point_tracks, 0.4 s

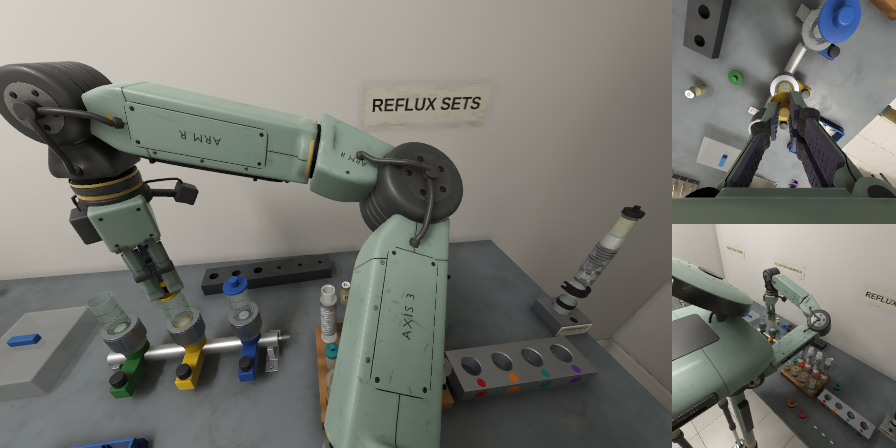R -262 85 388, 0 83 56, 60 44 -66, 11. Base. Camera 1353, 0 -83 -55
0: (124.5, 211.7, 0.321)
1: (159.4, 273.8, 0.399)
2: (162.7, 286.1, 0.378)
base: (0.000, 0.000, 0.000)

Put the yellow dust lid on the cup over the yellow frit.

0: (126.6, 214.5, 0.324)
1: (160.7, 276.5, 0.400)
2: (163.7, 287.3, 0.382)
